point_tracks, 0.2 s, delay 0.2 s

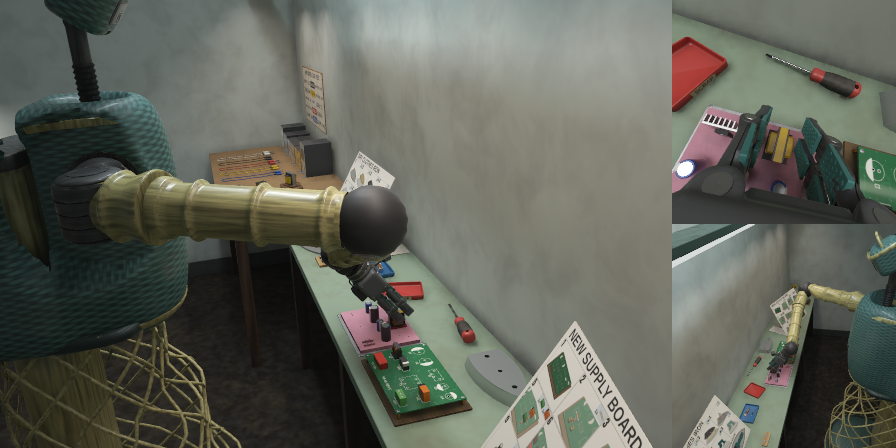R 159 213 1500, 66 64 39, 23 32 -92, 42. Camera 778, -7 -94 -34
0: (367.4, 278.7, 1.453)
1: (393.8, 301.9, 1.529)
2: (401.9, 312.9, 1.472)

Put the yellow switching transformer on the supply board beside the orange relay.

0: (367.4, 281.7, 1.456)
1: (393.8, 304.7, 1.531)
2: (401.9, 315.8, 1.475)
